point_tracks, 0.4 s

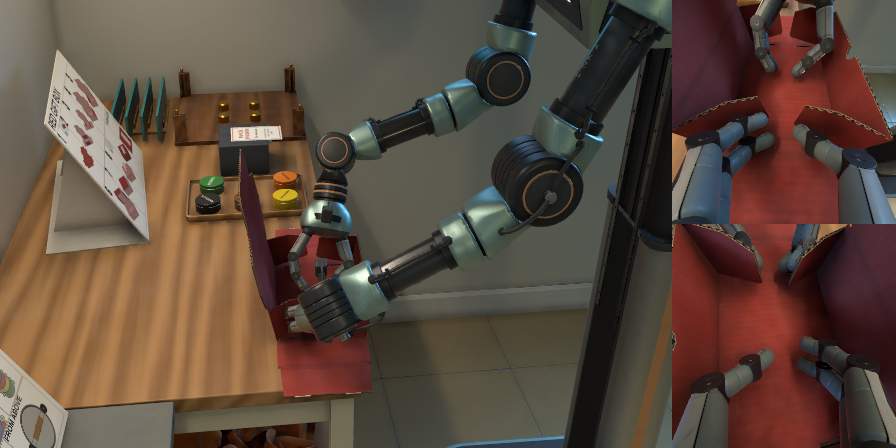R -33 106 1446, -14 98 -12, -99 -15 -6, 24, tips 0 -19 143, 12 24 146, -12 21 145. L -23 155 1339, -7 18 98, 100 -4 8, 22, tips 0 18 144, 12 -25 146, -12 -18 145. Base. Camera 834, 0 -87 -50
0: (325.9, 216.3, 1.460)
1: (328.9, 285.5, 1.447)
2: (303.7, 281.9, 1.445)
3: (0.000, -0.019, 0.143)
4: (0.012, 0.024, 0.146)
5: (-0.012, 0.021, 0.145)
10: (324.9, 313.4, 1.221)
11: (333.9, 317.9, 1.341)
12: (307.7, 319.2, 1.337)
13: (0.000, 0.018, 0.144)
14: (0.012, -0.025, 0.146)
15: (-0.012, -0.018, 0.145)
base: (0.000, 0.000, 0.000)

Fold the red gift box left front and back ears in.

0: (327.7, 220.0, 1.466)
1: (333.8, 289.2, 1.454)
2: (304.4, 285.5, 1.451)
3: (0.000, -0.025, 0.145)
5: (-0.012, 0.024, 0.147)
10: (324.7, 311.5, 1.226)
11: (335.3, 316.1, 1.346)
12: (306.0, 317.6, 1.342)
13: (0.000, 0.021, 0.145)
14: (0.012, -0.027, 0.146)
15: (-0.012, -0.020, 0.146)
